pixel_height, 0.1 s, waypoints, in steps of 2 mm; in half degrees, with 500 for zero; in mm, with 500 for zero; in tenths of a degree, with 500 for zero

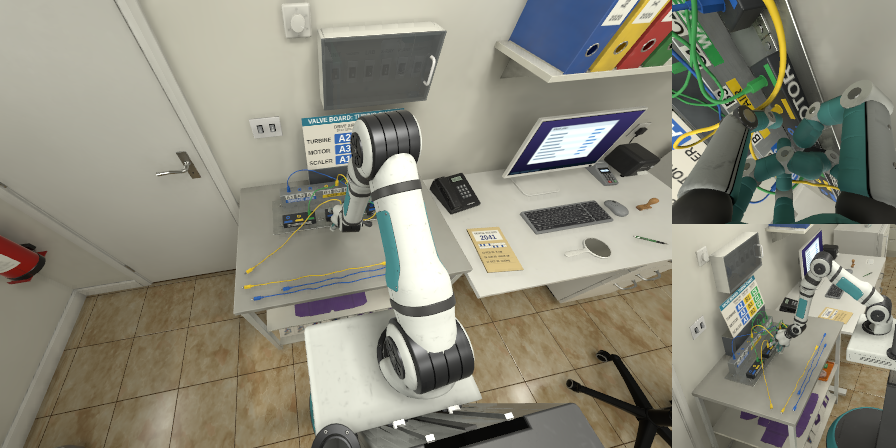R 25 816 656, -9 70 71, -95 16 -28, 27, tips 0 -17 146, 26 -8 108, 16 21 108, -12 17 146, 20 7 93. Base. Camera 1732, 0 81 59, 100 0 0

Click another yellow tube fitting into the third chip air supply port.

R327221467465507512500t500500500i500500500m500500501r500501500l500500501 B500500500
